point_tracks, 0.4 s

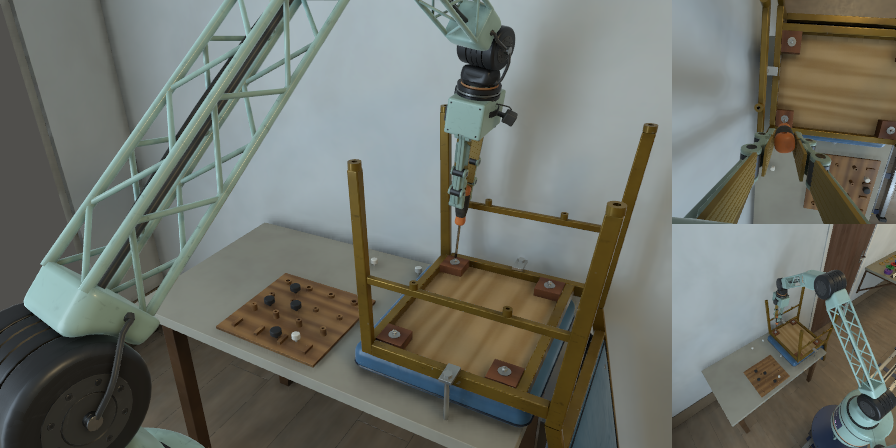R 290 -70 1260, -1 83 55, -57 45 -69, 32. Base. Camera 803, -6 -89 -44
0: (468.3, 145.2, 1.193)
1: (465.2, 188.1, 1.278)
2: (455.8, 197.3, 1.242)
base: (0.000, 0.000, 0.000)

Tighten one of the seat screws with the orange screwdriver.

0: (468.0, 145.4, 1.194)
1: (459.6, 191.4, 1.266)
2: (461.6, 195.6, 1.249)
